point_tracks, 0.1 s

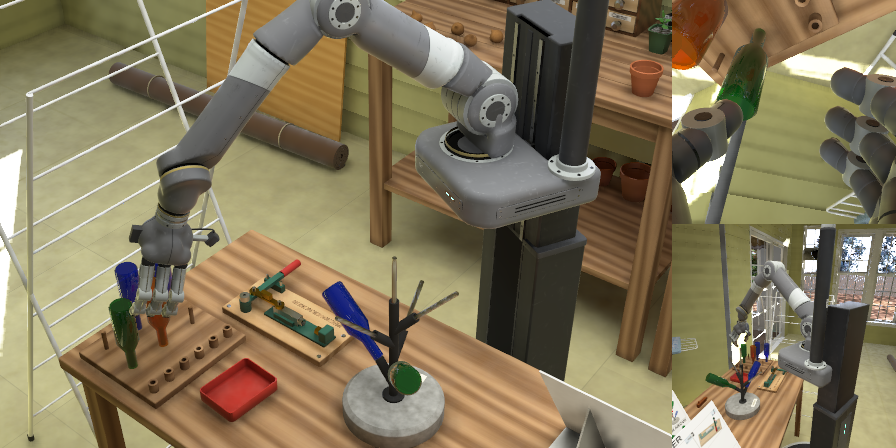R -358 131 1820, -32 80 51, 29 60 -75, 62, tips 0 -43 176, 30 41 178, 0 42 178, -30 42 178. Base. Camera 1388, -3 -82 -58
0: (162.7, 242.3, 1.758)
1: (145.3, 277.7, 1.850)
2: (151.4, 305.7, 1.789)
3: (0.000, -0.043, 0.176)
4: (0.030, 0.041, 0.178)
5: (0.000, 0.042, 0.178)
6: (-0.030, 0.042, 0.178)
base: (0.000, 0.000, 0.000)

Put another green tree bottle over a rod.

0: (147.9, 239.6, 1.785)
1: (130.1, 275.9, 1.874)
2: (133.6, 302.4, 1.810)
4: (0.030, 0.040, 0.178)
5: (0.000, 0.042, 0.179)
